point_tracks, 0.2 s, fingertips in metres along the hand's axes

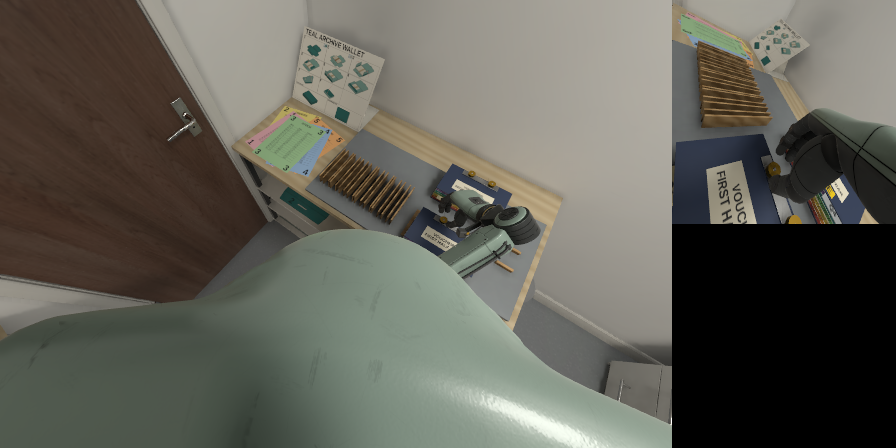R 380 -26 791, -1 36 93, -11 -93 36, 33, tips 19 30 149, 31 82 150, 8 82 150, -13 48 80. Base. Camera 1627, 0 -43 -90
0: (465.3, 199.3, 0.679)
1: (448.8, 222.6, 0.782)
2: (444.5, 208.4, 0.801)
3 thumb: (0.019, 0.030, 0.149)
4 index: (0.031, 0.082, 0.150)
5 middle: (0.008, 0.082, 0.150)
6 ring: (-0.013, 0.048, 0.080)
base: (0.000, 0.000, 0.000)

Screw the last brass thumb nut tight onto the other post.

0: (463.8, 200.6, 0.686)
1: (447.6, 223.7, 0.788)
2: (443.3, 209.3, 0.808)
4 index: (0.030, 0.082, 0.150)
6 ring: (-0.013, 0.048, 0.079)
base: (0.000, 0.000, 0.001)
